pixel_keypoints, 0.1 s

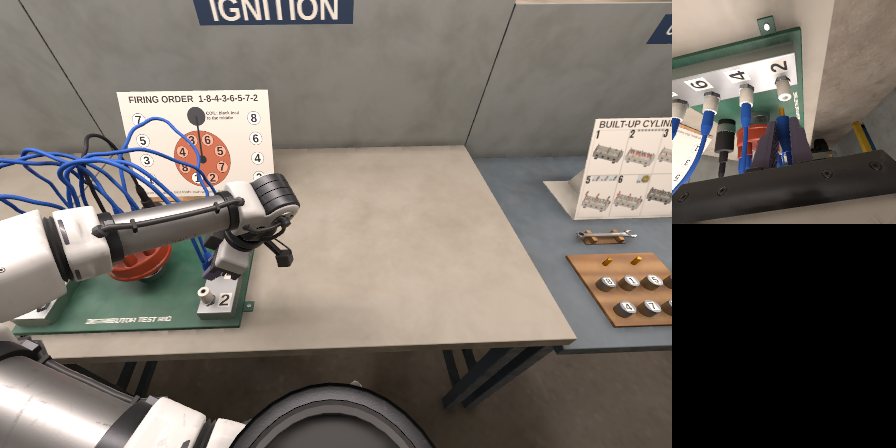R -237 85 577, -64 54 55, 5 74 -67, 15. Base. Head -2 47. Camera 634, 0 -68 -73

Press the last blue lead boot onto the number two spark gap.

R394531517366570504363583522 B500500500
